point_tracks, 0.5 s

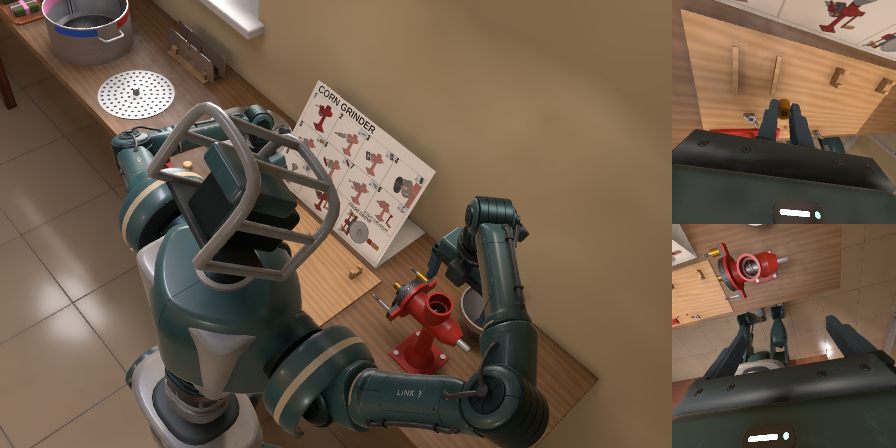R 212 123 1162, -10 64 77, 66 62 -43, 110. L -165 -82 1721, 10 79 60, 67 39 -63, 16. Base. Camera 2154, 10 -64 -76
0: (474.6, 252.0, 1.070)
1: (429.8, 269.5, 1.189)
2: (485.0, 319.0, 1.134)
10: (263.5, 151.2, 1.649)
11: (275.5, 193.6, 1.710)
12: (266.9, 188.5, 1.733)
base: (0.000, 0.000, 0.000)

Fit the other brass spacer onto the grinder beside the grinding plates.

0: (474.6, 252.1, 1.070)
1: (429.8, 269.5, 1.189)
2: (485.1, 319.0, 1.134)
10: (275.8, 168.8, 1.604)
11: (295.9, 213.2, 1.636)
12: (291.6, 212.7, 1.652)
